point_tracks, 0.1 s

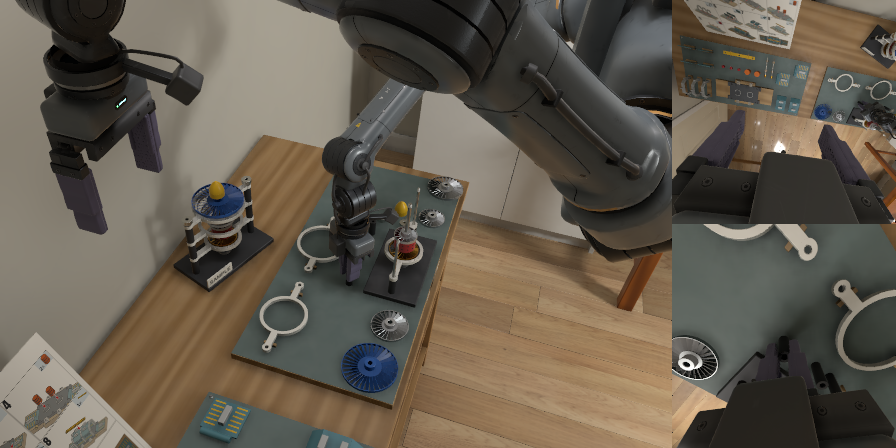R 29 101 1343, -2 74 67, -55 -57 61, 15. L -221 -37 646, -3 73 68, 32 -64 70, 94. Base. Camera 1042, 3 -73 -68
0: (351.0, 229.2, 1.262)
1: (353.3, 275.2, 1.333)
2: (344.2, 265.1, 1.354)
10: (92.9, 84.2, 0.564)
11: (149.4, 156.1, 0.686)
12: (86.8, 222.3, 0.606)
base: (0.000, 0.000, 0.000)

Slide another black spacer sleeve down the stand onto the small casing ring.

0: (351.1, 228.3, 1.261)
1: (351.4, 272.2, 1.335)
2: (346.2, 266.5, 1.348)
